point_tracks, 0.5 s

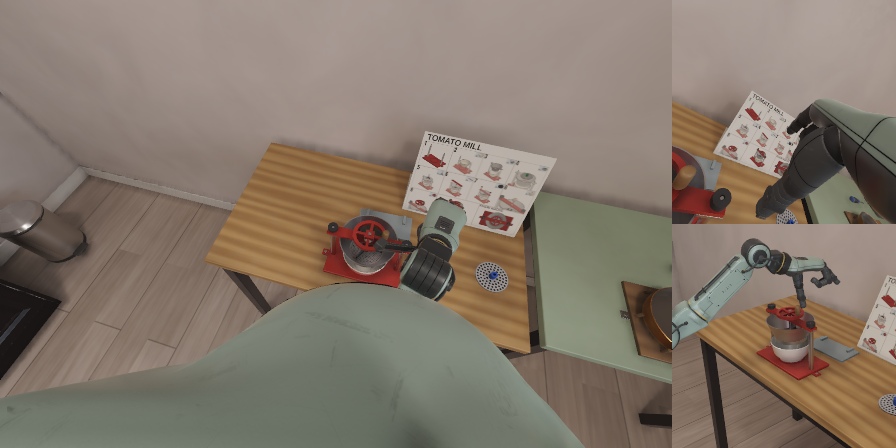R 246 4 733, 22 16 96, 47 -88 4, 78, tips 20 -10 148, 19 122 149, 8 53 90, -13 48 80. Camera 941, 0 -52 -85
0: (437.7, 216.2, 0.617)
1: (422.9, 241.9, 0.731)
2: (440.5, 207.6, 0.734)
3: (0.020, -0.010, 0.148)
4: (0.019, 0.122, 0.149)
5: (0.008, 0.053, 0.090)
6: (-0.013, 0.048, 0.080)

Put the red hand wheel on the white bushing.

done
